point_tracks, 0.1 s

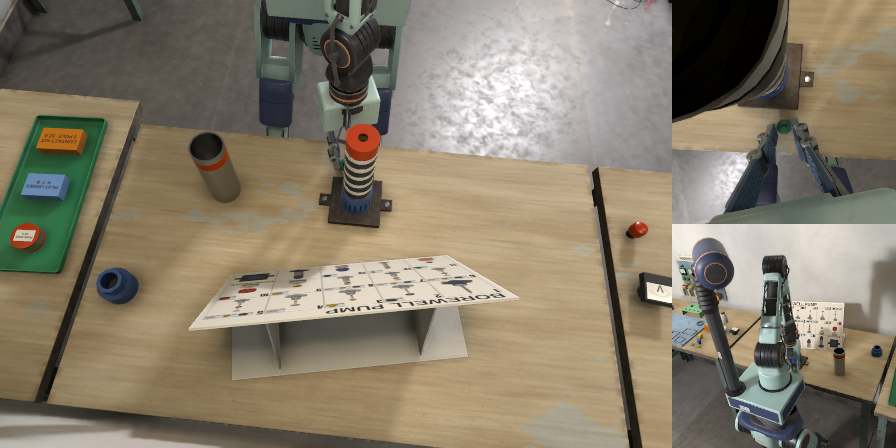R 19 -132 875, -1 46 89, -98 19 -10, 26. Base. Camera 784, 1 -40 -92
0: (346.3, 116.1, 0.769)
1: (355.8, 154.7, 0.878)
2: (333.4, 158.7, 0.873)
base: (0.000, 0.000, 0.000)

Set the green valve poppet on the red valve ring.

0: (346.4, 116.1, 0.769)
1: (351.7, 155.5, 0.877)
2: (337.5, 158.0, 0.874)
